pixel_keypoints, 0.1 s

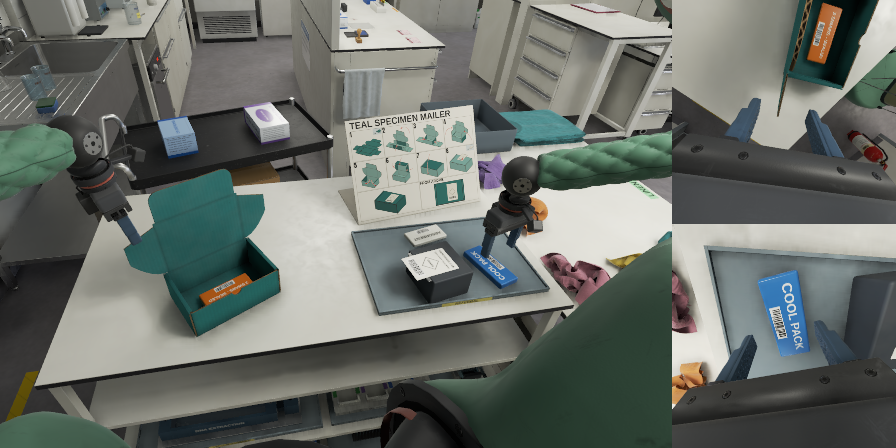R 408 58 1046, -1 78 62, -89 27 -37, 76. L -419 11 843, 10 71 69, 62 50 -60, 60. Base. Camera 774, 2 -78 -62

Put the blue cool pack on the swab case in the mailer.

R668488514 L264437500300522500287492500 B500500500
